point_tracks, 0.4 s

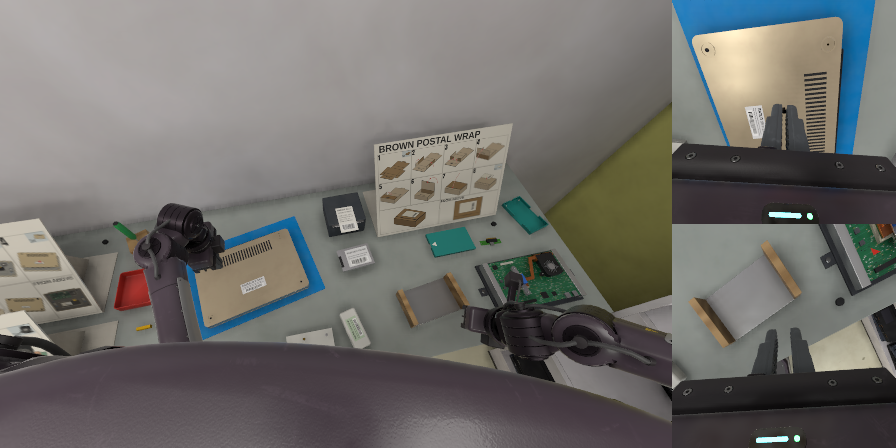R 322 217 658, 7 20 98, 98 16 -10, 14. L -316 105 752, 0 53 85, -21 -83 51, 4. Base. Camera 812, 0 -52 -85
0: (499.1, 323.4, 0.541)
1: (465.7, 314.4, 0.660)
2: (480.8, 317.3, 0.656)
10: (198.0, 241.0, 0.650)
11: (216.6, 258.2, 0.759)
12: (216.5, 266.3, 0.746)
base: (0.000, 0.000, 0.000)

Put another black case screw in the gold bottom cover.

0: (499.2, 323.5, 0.541)
1: (465.8, 314.5, 0.660)
2: (480.8, 317.4, 0.656)
10: (181.9, 237.5, 0.661)
11: (204.6, 255.5, 0.768)
12: (200.3, 262.0, 0.759)
